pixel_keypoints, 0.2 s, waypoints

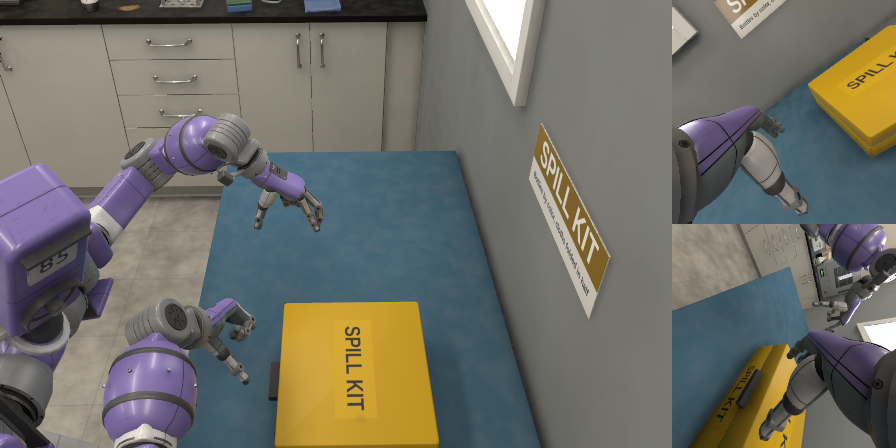R -150 213 1127, 59 63 50, -1 -61 79, 72, tips 15 -13 123, 16 105 123, 6 43 75, -10 40 66. L -98 0 1349, 0 78 62, -100 1 -1, 96, tips 15 12 123, 24 -106 124, 7 -106 126, -10 -40 66. Base. Camera 1838, 0 -78 -62

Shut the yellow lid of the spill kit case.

R361606476403705479408640484t500500500i500500500m500500499r500500500 L448426500425499500478499500t500500501i500500501m500500500r500500500 B500500500
